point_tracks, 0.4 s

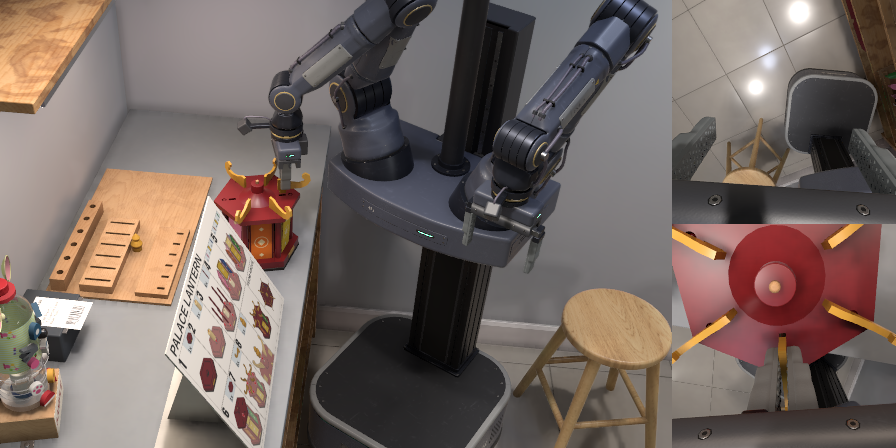R -111 -91 1904, -5 78 62, -20 -62 76, 5. L 286 48 1551, -5 78 62, -82 -39 43, 110. Base. Camera 1292, 5 -78 -62
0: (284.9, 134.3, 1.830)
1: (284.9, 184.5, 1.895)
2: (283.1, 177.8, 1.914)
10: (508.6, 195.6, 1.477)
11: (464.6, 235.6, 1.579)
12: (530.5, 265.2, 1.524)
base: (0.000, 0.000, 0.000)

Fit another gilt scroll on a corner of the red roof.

0: (285.2, 136.7, 1.832)
1: (285.0, 186.0, 1.899)
2: (283.5, 180.7, 1.914)
10: (508.5, 195.6, 1.477)
11: (464.6, 235.6, 1.579)
12: (530.5, 265.2, 1.523)
